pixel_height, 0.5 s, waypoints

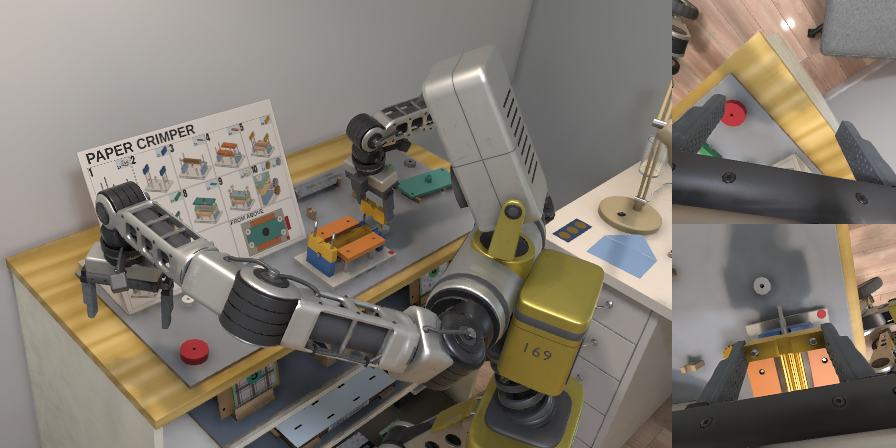R 179 894 1393, 23 95 21, 70 0 -72, 71. L -245 847 935, 0 100 0, -99 0 11, 110. Base. Camera 1016, 6 56 82, 99 -10 0

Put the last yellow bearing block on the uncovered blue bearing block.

R372218088500500500490 L129313170 B500500500
